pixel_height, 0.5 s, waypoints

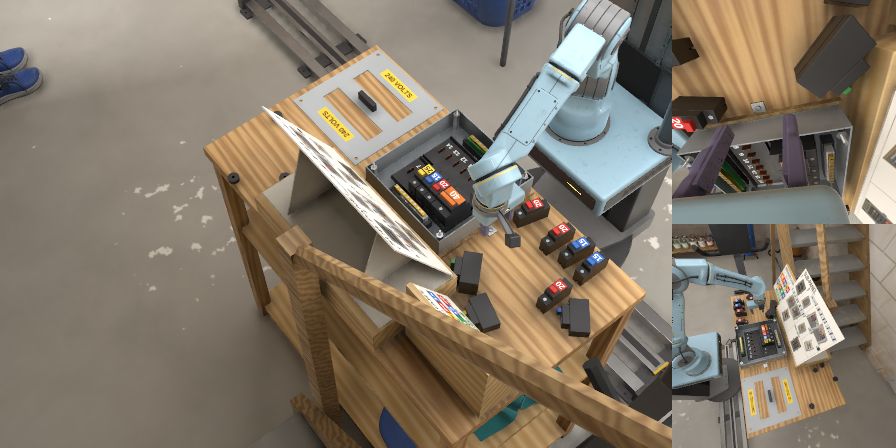R 216 1507 938, 1 100 -2, -81 -1 -59, 54. Base. Camera 1613, -5 84 54, 100 6 0

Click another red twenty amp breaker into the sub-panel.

R552287096500500500500 B500500500
